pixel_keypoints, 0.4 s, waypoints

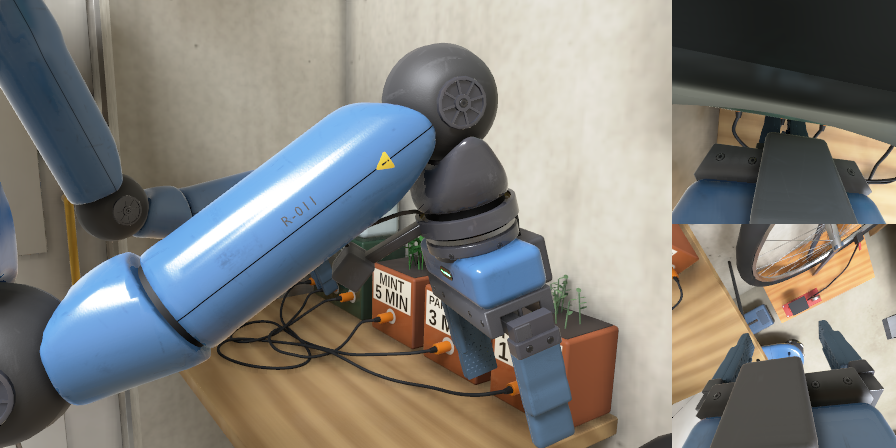R 132 125 449, 29 92 26, 24 20 -95, 94. L -18 118 1145, 33 86 38, 52 17 -84, 14. Base. Camera 396, 0 -98 -20

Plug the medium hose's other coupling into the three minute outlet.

R636528498636697498715802498 L467510497495594492482584504 B501500499
